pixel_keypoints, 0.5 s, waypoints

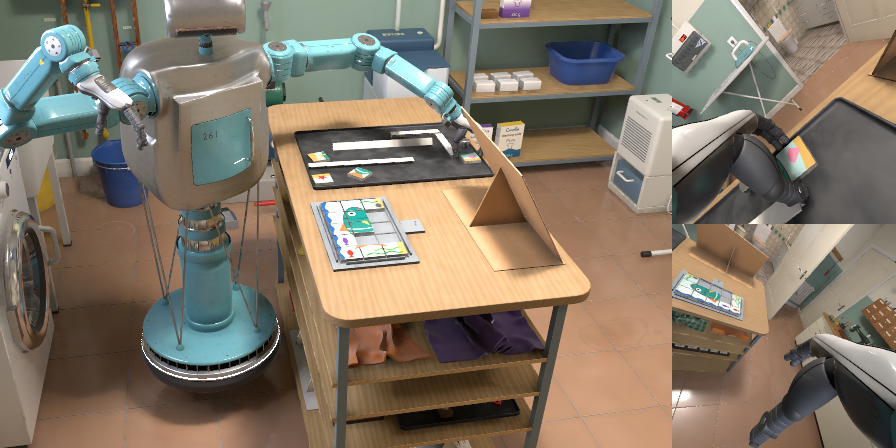R -467 -189 1629, -2 86 52, 90 24 -36, 96, tips 15 -12 123, 21 106 124, 4 106 125. L 417 -224 2369, 1 85 52, -98 12 -17, 64, tips 15 -7 124, 23 -86 125, 7 -86 125. Base. Camera 1050, 2 -86 -52

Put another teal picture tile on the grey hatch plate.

R278290500 L632341499615396498643393499i501500500m500500500 B500500500
